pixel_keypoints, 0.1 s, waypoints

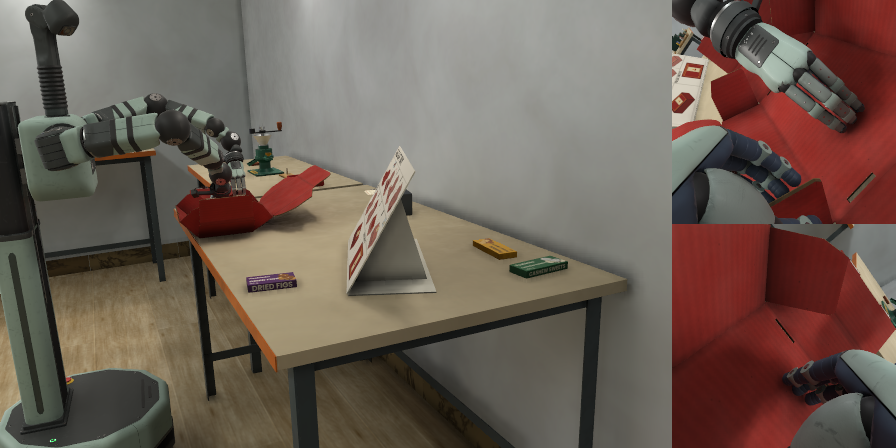R -386 -8 1977, 4 96 28, -30 -26 92, 81, tips 13 -11 103, 17 88 105, 3 89 105, -11 90 102. L -346 -99 2090, 5 97 25, -30 -22 93, 24, tips 13 -21 105, 18 -58 106, 3 -58 105, -10 -58 102. Base. Camera 470, -5 -97 -25

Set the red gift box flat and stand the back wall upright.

R378447502384506503380496499t500508502i500501500m498503500r500500500 L396404500400454498401458503t500496500i500504500m500503500r500504500 B500500500
